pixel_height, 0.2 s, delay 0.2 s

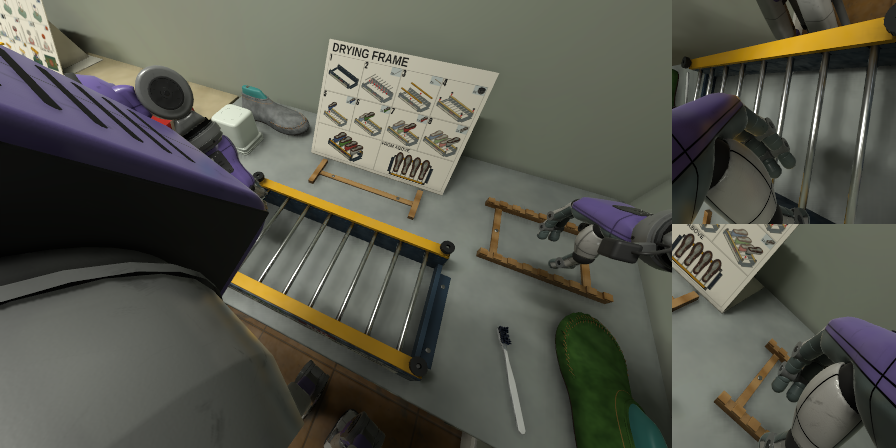R 358 357 183, 4 100 0, 26 -1 97, 36, tips 15 21 124, 24 72 126, 6 72 125, -10 40 66. L -177 406 335, 21 89 40, -45 -27 85, 36, tips 15 -22 124, 24 -72 125, 6 -72 125, -10 -40 66. Base. Head 40 57. Camera 540, 0 84 54, 100 0 0

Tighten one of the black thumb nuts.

R545245178500465499499t500500500i500500500m500500500r500500500 L271181135511469486500t500500500i500500500m500500499r500500500 B500500500
